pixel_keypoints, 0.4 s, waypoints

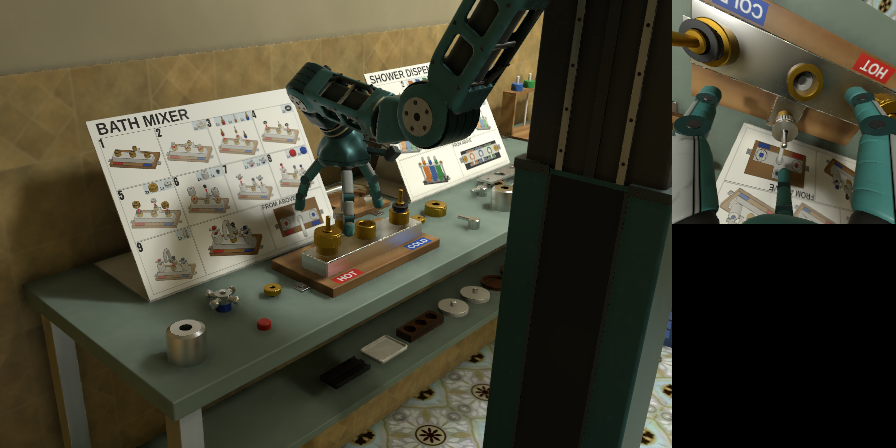R 11 -24 1233, -2 93 38, -79 22 -57, 148, tips 0 -86 153, 73 42 152, -72 42 152. Base. Camera 526, 1 -92 -38

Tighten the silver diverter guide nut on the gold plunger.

R497394470518470488473515451t500502500i499500500m500500500 B500500500
